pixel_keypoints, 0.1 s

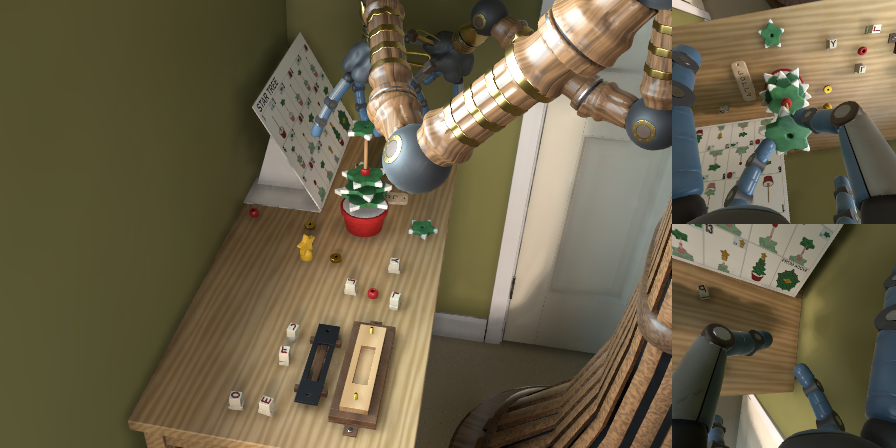R 206 -346 1826, -45 36 82, 69 -45 57, 47, tips 0 -33 179, 144 0 160, 0 33 179, -146 0 157. L 74 -214 1545, -3 81 59, 41 55 -73, 41, tips 0 31 179, 126 0 172, 0 -30 178, -125 0 172. Base. Camera 1034, 0 -80 -60

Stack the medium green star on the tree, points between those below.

R609251500572298499591282501t500500500i503500497m500500500r500500500 L538269501539355504529341497t500496499i501500500m500505498r500500500 B500500500
